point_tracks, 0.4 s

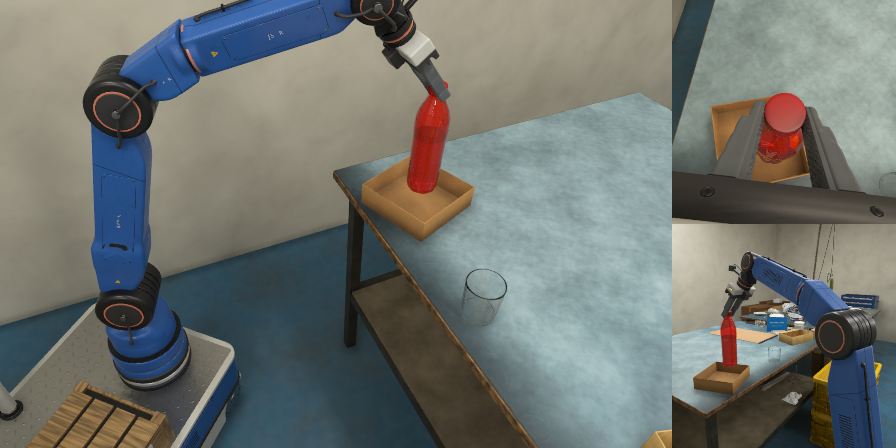R 208 -279 1065, 54 42 73, 43 62 -66, 38. Camera 856, 1 -74 -68
0: (410.5, 49.8, 0.977)
1: (427.9, 82.1, 1.085)
2: (443.5, 94.5, 1.046)

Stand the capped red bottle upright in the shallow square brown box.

0: (407.5, 48.9, 1.006)
1: (425.0, 80.7, 1.111)
2: (438.3, 90.3, 1.080)
